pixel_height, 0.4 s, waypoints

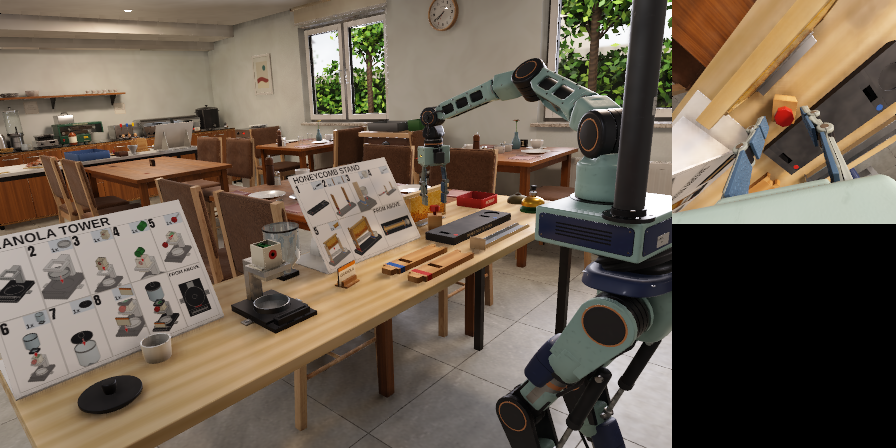R 323 379 1647, 0 100 -1, 97 0 26, 58. Base. Camera 490, -2 26 96, 100 6 0

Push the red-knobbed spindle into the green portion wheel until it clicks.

R433205082500500500500 B500500500
